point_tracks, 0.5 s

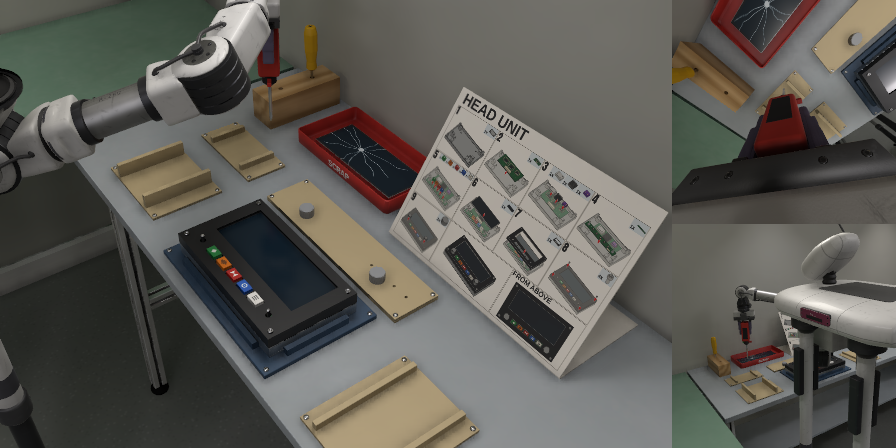R -129 -332 1468, -2 76 65, 6 65 -75, 42. Base. Camera 1804, 1 -76 -65
0: (265.4, -10.3, 1.390)
1: (267.7, 41.9, 1.491)
2: (267.4, 57.6, 1.445)
base: (0.000, 0.000, 0.000)

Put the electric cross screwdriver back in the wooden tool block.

0: (271.8, -33.5, 1.467)
1: (269.4, 19.1, 1.563)
2: (278.7, 30.1, 1.528)
